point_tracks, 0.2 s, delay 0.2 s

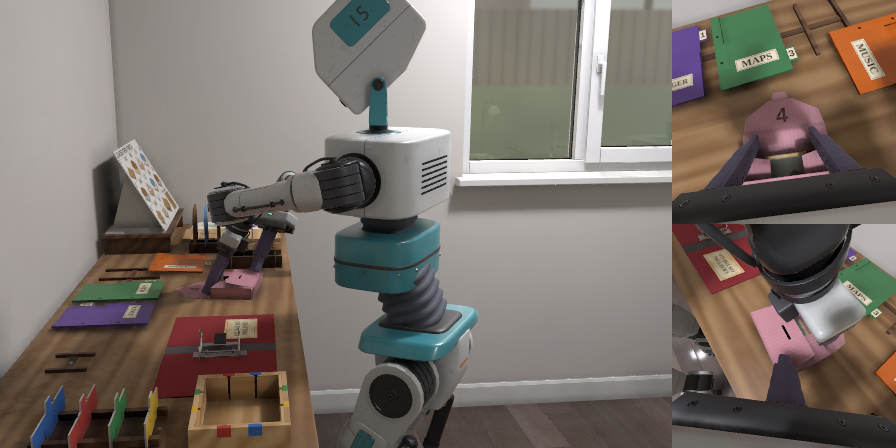R -222 119 2068, -33 91 -24, -79 -13 59, 0. L -338 164 2027, -43 88 22, 6 -21 98, 90. Base. Camera 602, 0 -98 -21
0: (270.2, 226.5, 2.097)
1: (257.7, 266.7, 2.062)
2: (252.4, 265.5, 2.073)
10: (228.2, 244.7, 2.001)
11: (215.1, 277.5, 2.081)
12: (206.0, 289.2, 1.973)
base: (0.000, 0.000, 0.000)

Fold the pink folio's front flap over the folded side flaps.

0: (272.6, 225.2, 2.096)
1: (260.1, 265.3, 2.061)
2: (254.8, 264.2, 2.073)
10: (228.4, 247.6, 2.004)
11: (215.8, 280.3, 2.084)
12: (206.6, 292.3, 1.976)
